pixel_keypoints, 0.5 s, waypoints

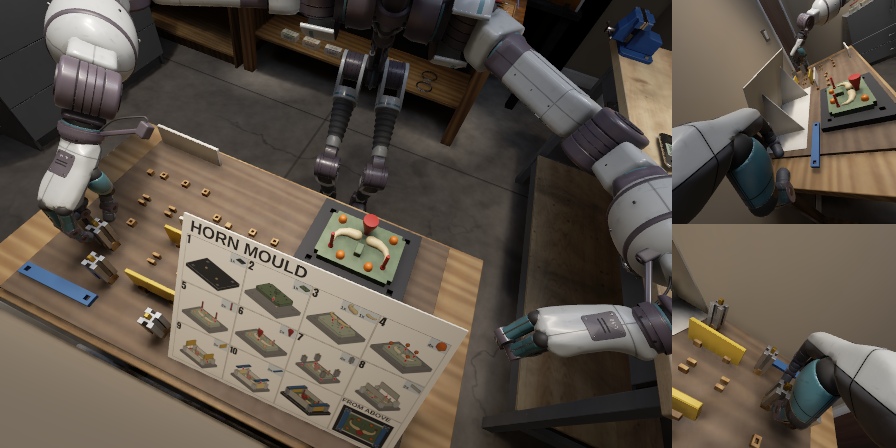R -464 1 659, -15 59 79, -39 70 -60, 17, tips 21 32 153, 23 84 155, 9 54 92. L 299 201 564, -26 54 80, 96 6 27, 8, tips 24 -38 133, 26 -79 135, 9 -54 93. Base. Camera 1494, 13 -55 -82

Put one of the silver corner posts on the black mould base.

R233435500267491496256507504t500506500i500495500m500500500 Lt500501500i500500500m500500500 B500500500
